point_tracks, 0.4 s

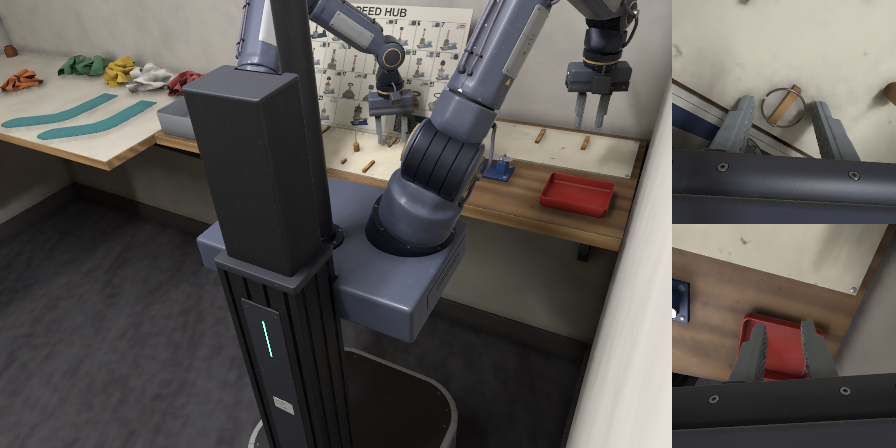R 536 -219 1113, 10 81 58, 98 4 -21, 30. L 147 -228 1380, 10 81 58, -100 7 7, 52. Base. Camera 1501, -9 -81 -58
0: (598.9, 64.1, 1.044)
1: (575.2, 119.8, 1.119)
2: (600.4, 119.7, 1.108)
10: (389.3, 92.9, 1.310)
11: (377.4, 137.4, 1.382)
12: (404.6, 135.2, 1.377)
base: (0.000, 0.000, 0.000)

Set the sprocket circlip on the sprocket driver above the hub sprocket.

10: (389.4, 92.9, 1.309)
11: (385.1, 136.8, 1.381)
12: (397.1, 135.8, 1.378)
